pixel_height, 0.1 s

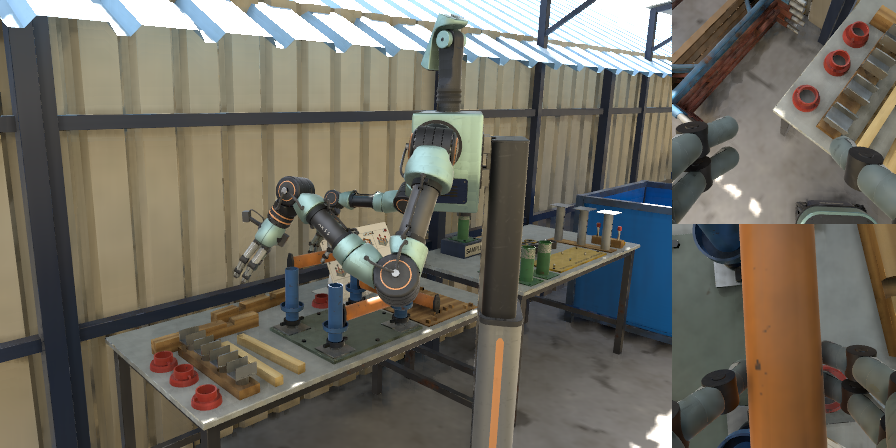R -63 601 2087, -27 94 -21, -63 -1 78, 40, tips 0 -28 145, 12 29 147, -12 28 147. L -211 410 1311, -51 85 12, 24 0 97, 62, tips 0 40 145, 12 -39 146, -12 -39 146. Base. Camera 827, 0 22 98, 100 -1 0

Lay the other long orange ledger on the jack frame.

R319267192500496500485t500529488i500475492m500475492 L248269418500500500501t500500500i500500500m500500500 B500500500
